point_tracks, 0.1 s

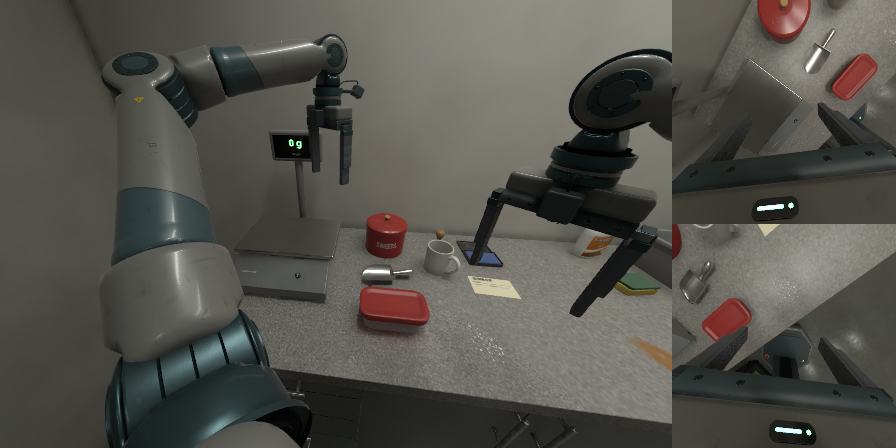R 301 88 363, 0 86 51, 61 40 -68, 128. L -19 -140 618, 0 86 51, 61 40 -68, 119. Camera 529, 0 -86 -51
0: (557.8, 211.3, 0.303)
1: (473.5, 254.5, 0.414)
2: (583.1, 307.1, 0.313)
10: (327.4, 125.2, 0.557)
11: (344.4, 179.0, 0.570)
12: (314.3, 166.6, 0.665)

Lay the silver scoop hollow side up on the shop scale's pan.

0: (557.8, 211.3, 0.303)
1: (473.5, 254.5, 0.414)
2: (583.1, 307.0, 0.313)
10: (329.9, 128.4, 0.559)
11: (345.0, 181.5, 0.575)
12: (317.8, 169.6, 0.664)
